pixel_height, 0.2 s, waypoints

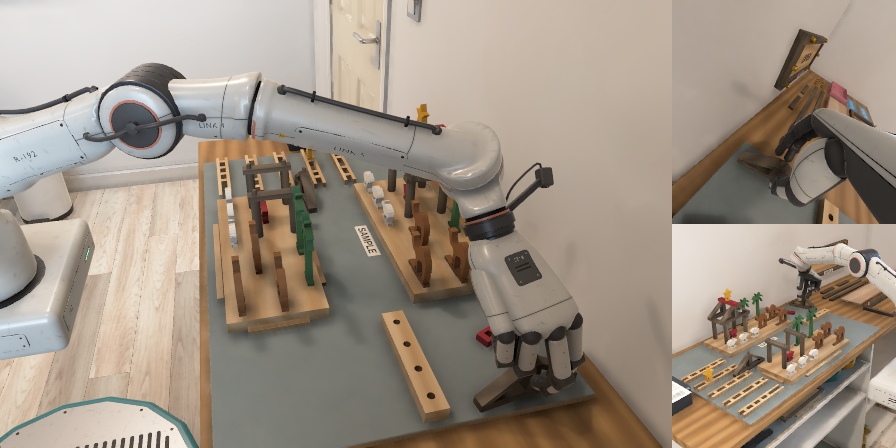R 267 554 507, 13 99 5, 35 0 -94, 37, tips 22 37 177, 34 95 178, 9 95 178, -14 57 94, -30 56 85. Base. Camera 630, -1 54 84, 100 1 0

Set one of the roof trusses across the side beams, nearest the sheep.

R532358076500500500499t500502500i500498500m500498500r500500500l500500500 B500500500
